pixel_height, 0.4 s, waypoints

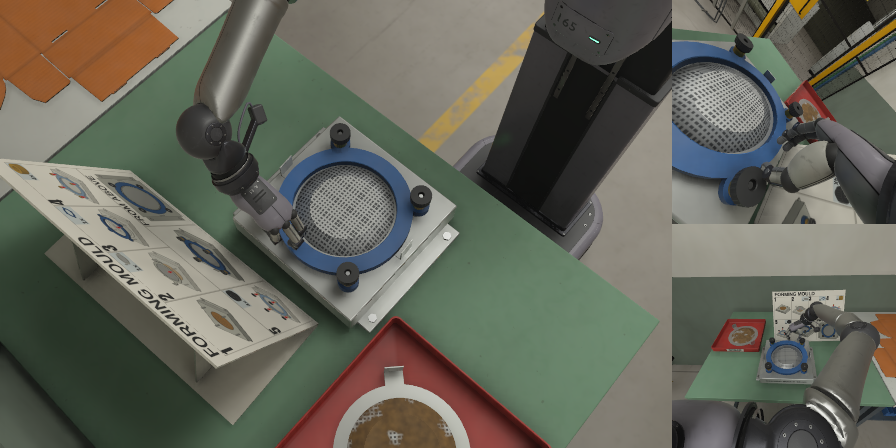R -110 896 382, 0 100 0, 74 0 -68, 34, tips 19 22 103, 20 68 105, 6 68 105, -9 34 55. Base. Camera 991, -3 92 39, 100 3 0

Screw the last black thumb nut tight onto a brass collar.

R265205092500500500513t486486501i500500500m500500500r500500500 B500500499
